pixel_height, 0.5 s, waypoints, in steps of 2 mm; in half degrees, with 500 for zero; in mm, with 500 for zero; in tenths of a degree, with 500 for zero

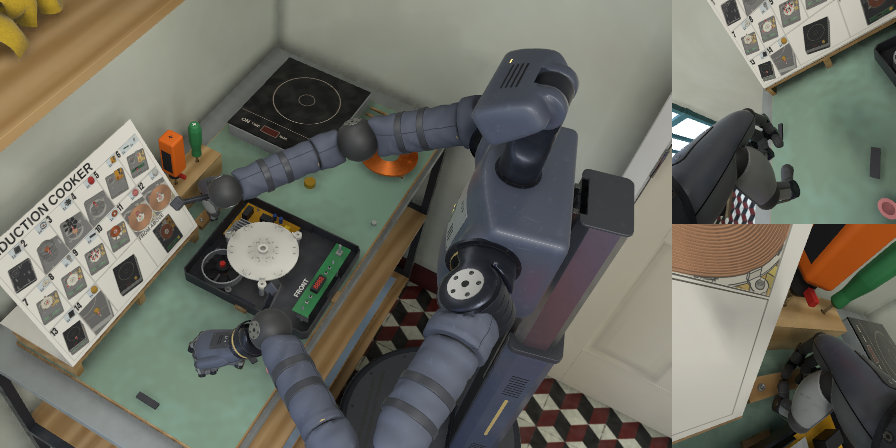R -189 1408 1111, 0 100 2, -36 -2 93, 0, tips 18 36 106, 19 55 107, 7 43 67, -10 40 60, -21 40 54. L -119 1291 651, 0 100 0, 98 0 -19, 14, tips 18 -26 107, 17 -67 108, 6 -44 74, -10 -40 66, -21 -39 59. Base. Camera 2253, 7 79 61, 100 -8 0

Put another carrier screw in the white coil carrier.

R208201441t500504498i501496498m500501498r500501498l500501498 L217362481500500500501t500500500i500500500m500500500l500500500 B500500500
